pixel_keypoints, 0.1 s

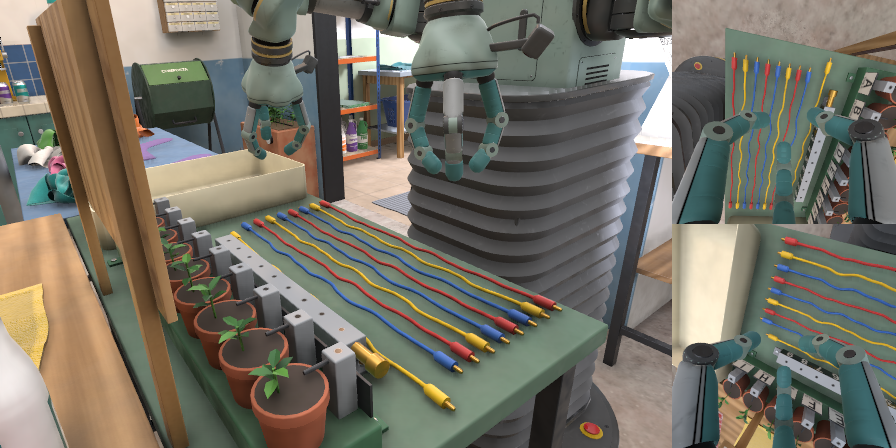R -107 -135 781, -9 74 67, 39 64 -66, 45, tips 0 -38 147, 23 14 147, -23 14 147. L 134 -70 518, 8 96 26, -26 27 -93, 44, tips 0 37 147, 23 -13 147, -23 -13 147. Base. Camera 348, -5 -92 -38

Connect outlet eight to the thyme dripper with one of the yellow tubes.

R432305518429386513435408533t500512500i490494500m510494500 L589281542606444543591439512t500487499i495503499m507504499 B500500500
